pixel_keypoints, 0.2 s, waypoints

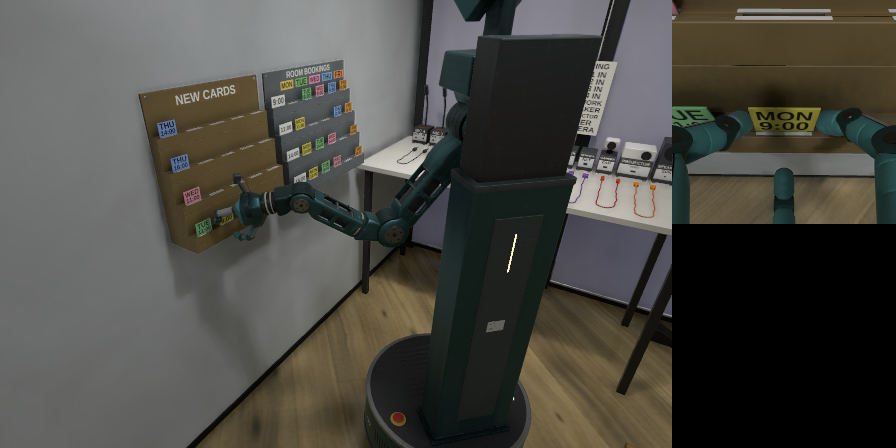R -297 -5 1143, -68 30 66, 72 10 69, 59, tips 0 -37 152, 33 19 153, -33 19 152. Base. Camera 1367, -1 -89 -46

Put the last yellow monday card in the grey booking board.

R418475500383494503406498498t500502499i497498499m503498499 B500500500
